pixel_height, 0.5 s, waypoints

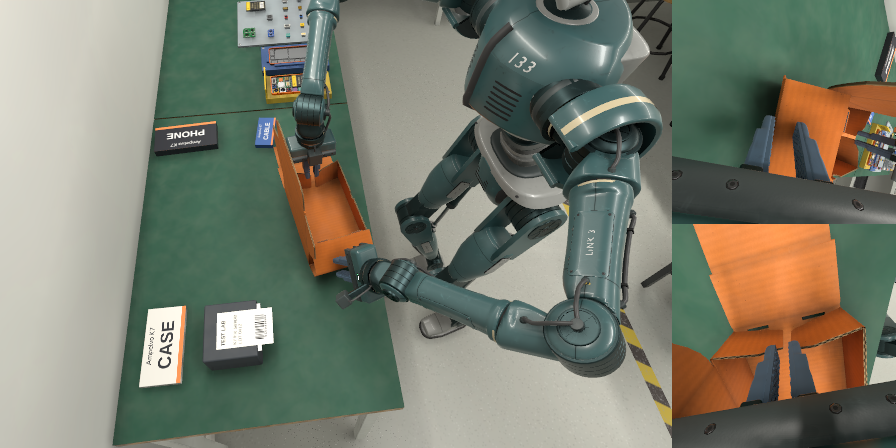R -60 881 681, -3 100 -2, 96 3 29, 12. L 13 874 412, -50 72 47, -24 -64 73, 21. Base. Camera 952, 0 86 51, 100 0 0

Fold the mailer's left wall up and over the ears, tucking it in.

R311174058500500499501 L332247083495494505510 B500500500
